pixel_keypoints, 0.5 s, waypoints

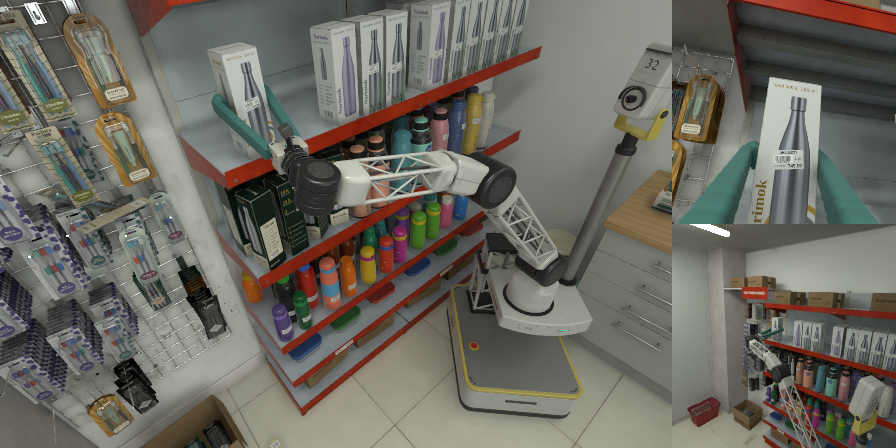R -256 -340 957, -53 -65 55, 85 -38 37, 97. Camera 1955, -9 -78 -62

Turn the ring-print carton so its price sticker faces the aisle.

R424345500383322497429304503
